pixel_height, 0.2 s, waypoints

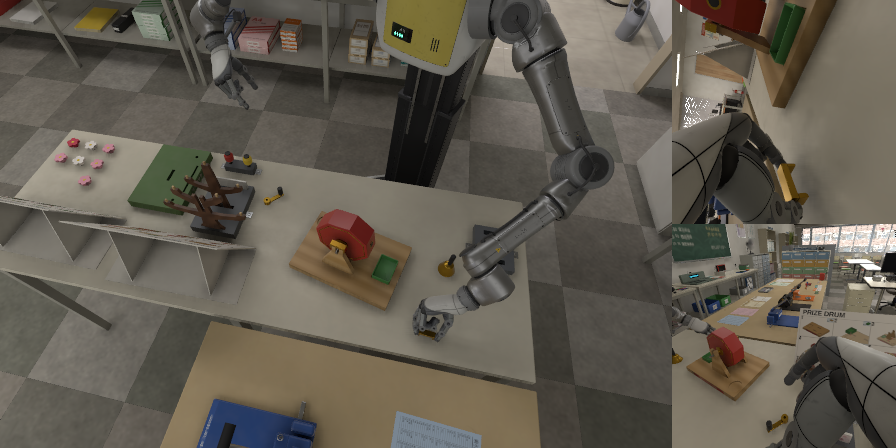R -255 711 916, 56 82 -11, -20 0 -98, 51, tips 11 5 134, 16 97 135, 7 47 80, -11 43 71. L 250 1012 298, -18 81 -56, 95 -1 -31, 23, tips 14 -24 134, 16 -78 135, 7 -47 75, -11 -44 66. Camera 1039, 0 84 54, 100 0 0

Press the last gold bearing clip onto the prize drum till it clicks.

R249094328500500500499t500500500i500500500m500500499r500500500 L430327070500500500485t505457483i507545480m500500498r500499497
